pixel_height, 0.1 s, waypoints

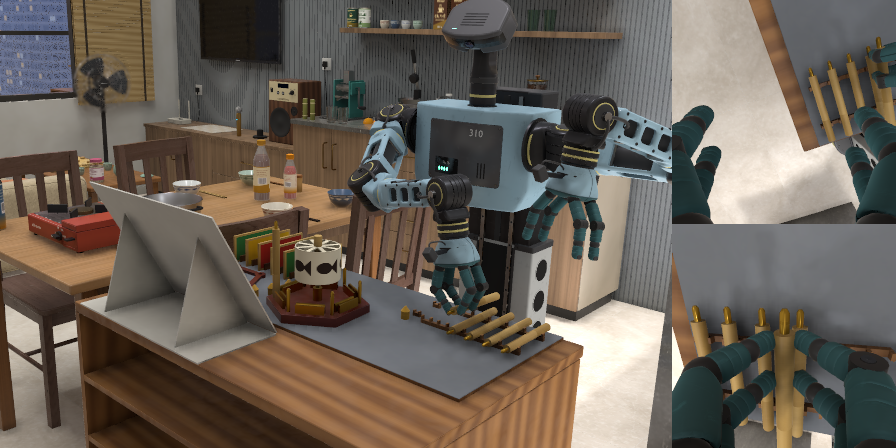R 249 518 1360, 13 97 -19, -71 22 67, 10, tips 19 -13 130, 19 14 131, -19 13 131, -19 -13 131. L 389 352 1237, -16 98 -7, -44 -1 90, 107, tips 19 61 131, 19 -61 131, -19 -61 131, -19 61 131. Base. Camera 590, 0 25 97, 100 -2 0

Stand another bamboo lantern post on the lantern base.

R459291113470495492490t500512496i500481491m500481491r500519492 L558241238500500500499t500501500i500500500m500500500r500501500 B500500500
